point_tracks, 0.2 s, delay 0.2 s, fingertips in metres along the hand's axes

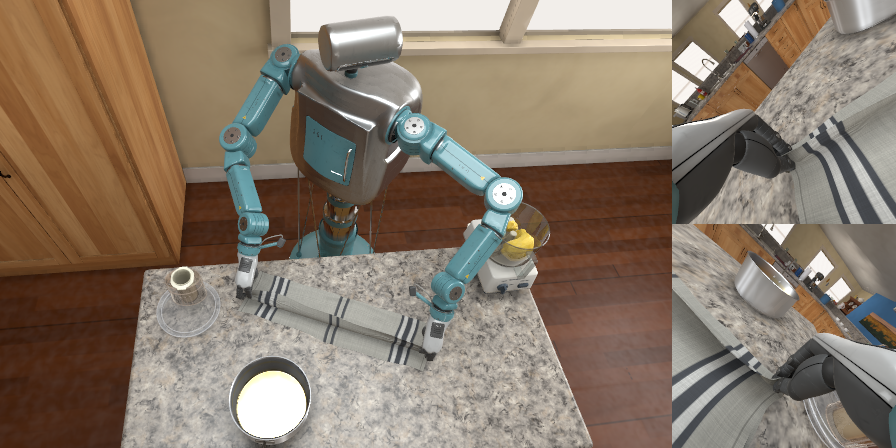R -264 210 1363, -10 69 72, -22 69 -69, 0, tips 14 44 124, 21 51 126, 3 51 125. L 252 362 1298, -7 58 81, 15 -80 58, 0, tips 13 -42 124, 21 -47 125, 4 -49 126. Camera 1289, 7 -58 -81
0: (245.7, 268.2, 1.277)
1: (248.6, 290.1, 1.370)
2: (246.2, 295.4, 1.357)
3 thumb: (0.014, 0.044, 0.124)
4 index: (0.021, 0.051, 0.126)
5 middle: (0.003, 0.051, 0.125)
10: (433.1, 333.3, 1.200)
11: (422.8, 345.9, 1.304)
12: (422.5, 352.6, 1.292)
13 thumb: (0.013, -0.042, 0.124)
14 index: (0.021, -0.047, 0.125)
15 middle: (0.004, -0.049, 0.126)

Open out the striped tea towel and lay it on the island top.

0: (245.2, 273.5, 1.289)
1: (248.0, 294.6, 1.383)
2: (245.6, 299.9, 1.369)
3 thumb: (0.020, 0.079, 0.104)
4 index: (0.018, 0.025, 0.112)
5 middle: (0.005, 0.038, 0.118)
10: (431.0, 338.6, 1.212)
11: (421.1, 350.4, 1.315)
12: (420.6, 357.2, 1.303)
13 thumb: (0.020, -0.079, 0.104)
14 index: (0.018, -0.024, 0.112)
15 middle: (0.005, -0.035, 0.118)
